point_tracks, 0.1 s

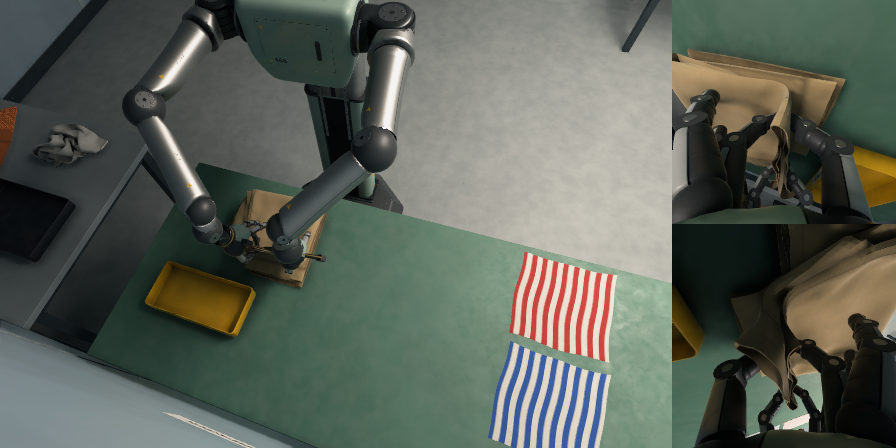R -246 73 1340, 37 25 90, 24 -96 17, 2, tips 0 -12 143, 23 78 145, 0 8 145, -23 81 144. L -126 98 1315, -3 16 99, -25 96 -16, 1, tips 0 11 143, 23 -78 145, 0 -8 145, -23 -78 145. Base. Camera 1280, -10 -47 -88
0: (231.8, 238.4, 1.233)
1: (253.5, 250.4, 1.338)
2: (255.4, 243.6, 1.342)
3: (0.000, -0.012, 0.143)
4: (0.023, 0.078, 0.145)
5: (0.000, 0.008, 0.145)
6: (-0.023, 0.081, 0.144)
10: (290.2, 251.8, 1.197)
11: (292.2, 259.1, 1.314)
12: (294.1, 252.2, 1.317)
13: (0.000, 0.011, 0.143)
14: (0.023, -0.078, 0.145)
15: (0.000, -0.008, 0.145)
16: (-0.023, -0.078, 0.145)
base: (0.000, 0.000, 0.000)

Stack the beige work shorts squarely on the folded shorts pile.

0: (231.7, 240.9, 1.236)
1: (253.5, 251.8, 1.342)
2: (255.3, 245.5, 1.345)
3: (0.000, 0.012, 0.130)
5: (0.000, -0.026, 0.122)
6: (-0.023, 0.082, 0.144)
10: (290.1, 254.6, 1.200)
11: (292.7, 260.5, 1.318)
12: (294.4, 254.0, 1.321)
13: (0.000, -0.012, 0.130)
15: (0.000, 0.026, 0.122)
